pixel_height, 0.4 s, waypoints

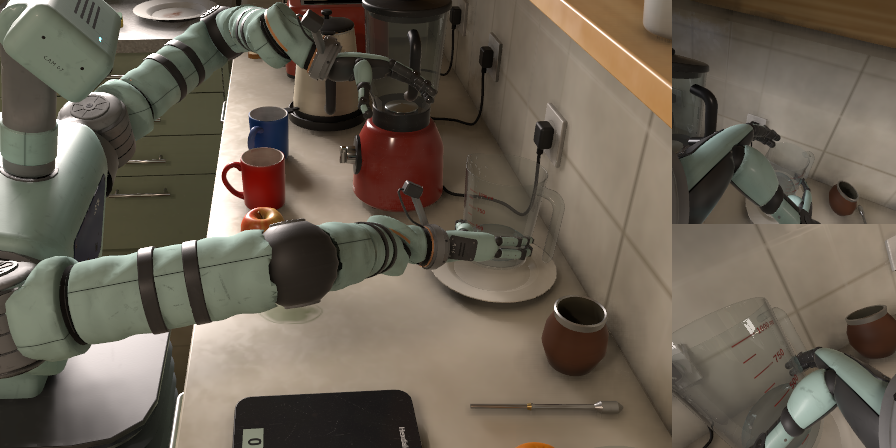R 247 603 954, 54 28 79, 83 -1 -56, 81, tips 12 -20 99, 17 90 103, 3 89 105. L 92 397 968, 52 49 -69, -80 0 -60, 81, tips 12 19 99, 18 -97 99, 3 -97 101. Camera 684, 0 52 85, 100 0 0

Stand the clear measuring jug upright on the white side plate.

R495233079501500500500t499512503i500483503m501489501 L400103287500500500499t500500500i500500500m500500500
